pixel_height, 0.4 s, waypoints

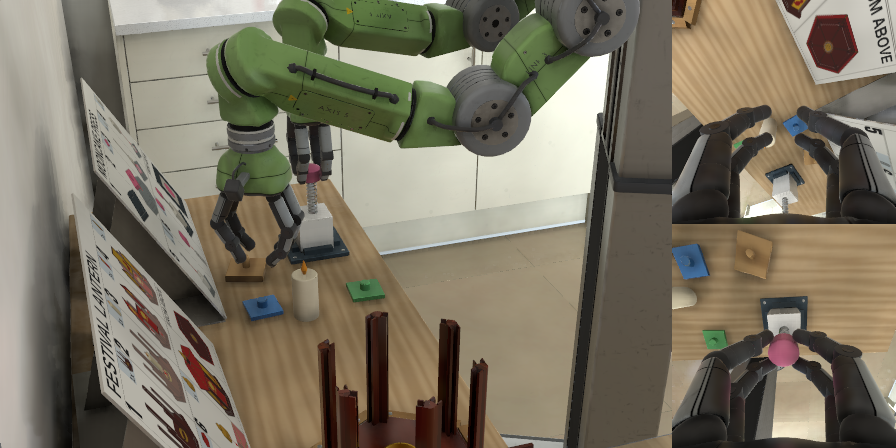R -59 578 1336, -1 100 0, -24 0 97, 20, tips 18 -19 146, 18 17 147, -18 16 146, -18 -16 147. L -119 570 1056, 0 100 0, -97 0 25, 27, tips 18 21 146, 18 -22 146, -18 -21 146, -18 21 146. Base. Camera 721, -1 45 89, 100 3 0

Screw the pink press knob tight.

R309170141500513500481t500506498i500491497m500491496r500509497 L259248151501500499499t500499500i500500500m500500500r500500500 B500499500
